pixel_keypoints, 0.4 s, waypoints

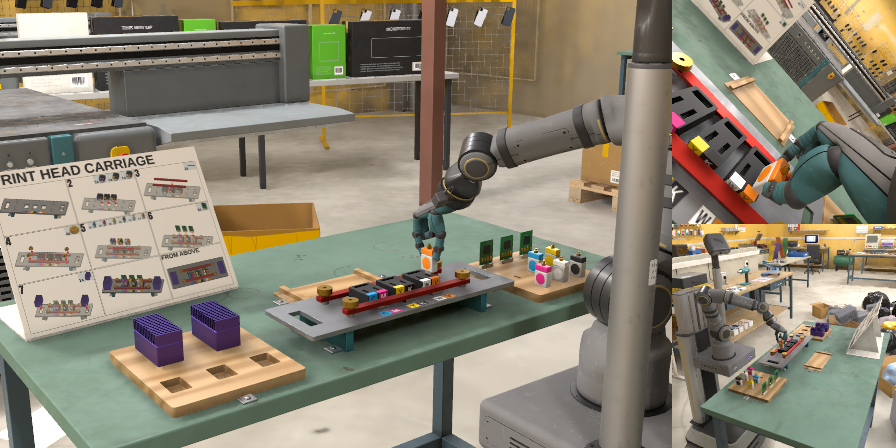R 166 50 1550, 1 97 26, -58 -21 79, 14, tips 12 20 104, 12 57 105, 6 38 53. Base. Camera 1390, -1 -97 -26

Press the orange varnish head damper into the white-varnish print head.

R592448501594547505587543497t502527490i505474490m500499501 B499500500
